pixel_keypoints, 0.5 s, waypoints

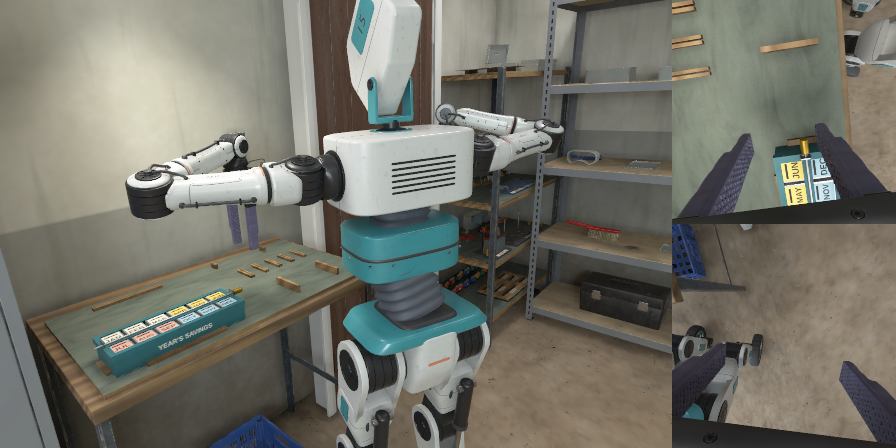R 356 -99 1444, 6 95 29, 91 -17 38, 128. L -247 49 1195, 6 95 29, 71 17 -69, 70. Base. Camera 566, -6 -95 -29

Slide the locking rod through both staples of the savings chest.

done
